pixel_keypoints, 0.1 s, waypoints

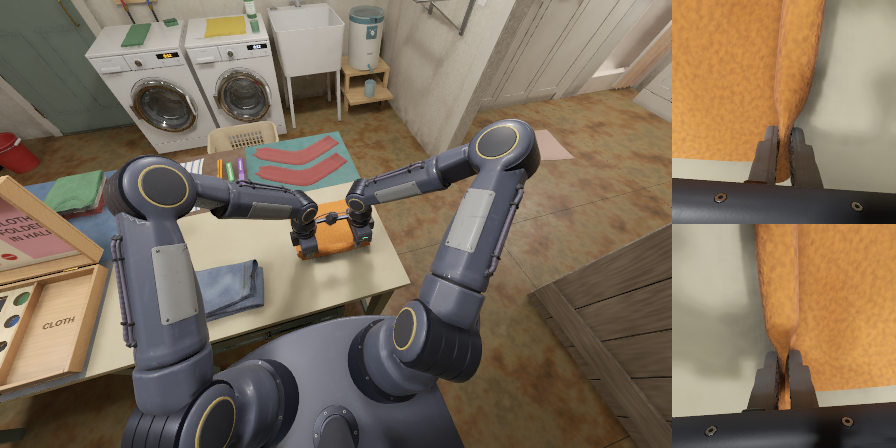R 70 61 808, 2 61 79, -28 -76 59, 8. L -85 93 787, 2 61 79, 27 76 -59, 10. Base. Head -16 56. Camera 1557, 0 -56 -83

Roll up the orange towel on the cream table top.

R519484521520528504518522500 L467500522473544504472536500 B500500500
